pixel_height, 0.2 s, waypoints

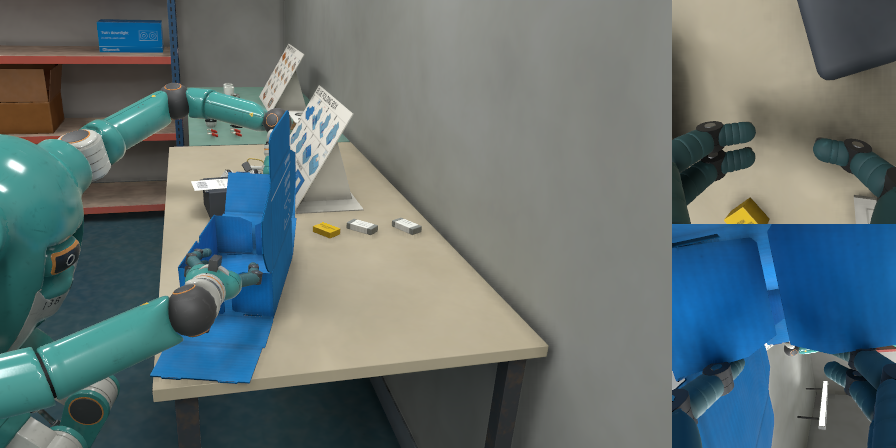R -177 491 994, 7 16 98, -99 -12 9, 70, tips 0 -43 145, 12 45 147, -12 43 146. L -143 570 1446, -3 92 -38, 6 39 92, 44, tips 0 31 129, 12 -29 130, -12 -30 131. Base. Camera 591, 1 38 93, 100 -3 0

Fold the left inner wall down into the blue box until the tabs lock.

R229267092500500501501t500498500i500499500m500500500 L271214023496500500501t500500500i500500500m500500500 B500500500
